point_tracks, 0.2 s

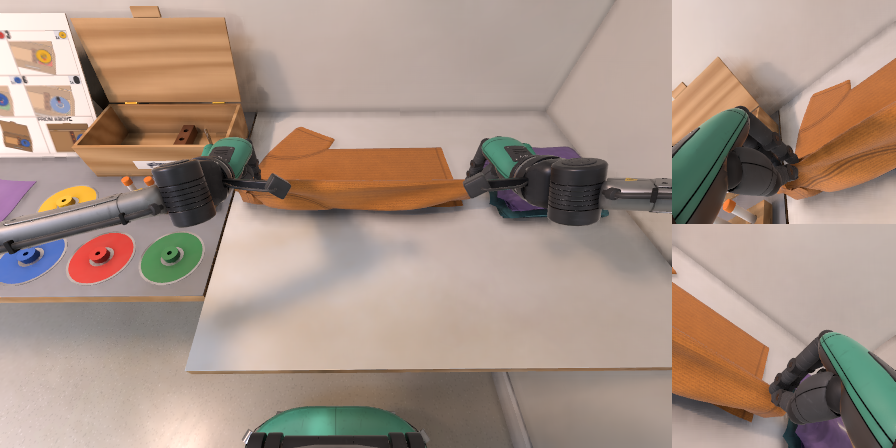R 262 -88 548, 0 26 97, 0 -97 26, 0, tips 14 40 124, 21 45 124, 6 49 126, -12 47 122, -28 49 109. L -158 -86 547, 0 26 97, 0 97 -26, 0, tips 16 -39 125, 22 -52 126, 3 -46 124, -12 -47 122, -28 -49 109. Base. Head 0 45. Camera 478, 0 -61 -79
0: (509.3, 143.9, 0.432)
1: (473.2, 181.9, 0.546)
2: (471.9, 172.2, 0.551)
3: (0.014, 0.040, 0.124)
4: (0.021, 0.045, 0.124)
5: (0.006, 0.049, 0.126)
6: (-0.012, 0.047, 0.122)
7: (-0.028, 0.049, 0.109)
10: (229.3, 144.7, 0.431)
11: (251.3, 182.5, 0.544)
12: (252.1, 172.8, 0.550)
13: (0.016, -0.039, 0.125)
14: (0.022, -0.052, 0.126)
15: (0.003, -0.046, 0.124)
16: (-0.012, -0.047, 0.122)
17: (-0.028, -0.049, 0.109)
base: (0.000, 0.000, 0.000)
head: (-0.001, 0.780)

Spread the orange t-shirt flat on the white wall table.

0: (509.3, 155.7, 0.432)
1: (472.9, 189.2, 0.547)
2: (471.7, 179.4, 0.552)
3: (0.020, 0.075, 0.105)
4: (0.018, 0.027, 0.114)
5: (0.005, 0.037, 0.119)
6: (-0.012, 0.048, 0.122)
7: (-0.027, 0.049, 0.109)
10: (228.6, 156.6, 0.431)
11: (251.0, 189.9, 0.546)
12: (251.6, 180.0, 0.550)
13: (0.021, -0.079, 0.103)
14: (0.018, -0.027, 0.114)
15: (0.005, -0.039, 0.120)
17: (-0.028, -0.050, 0.109)
head: (-0.003, 0.779)
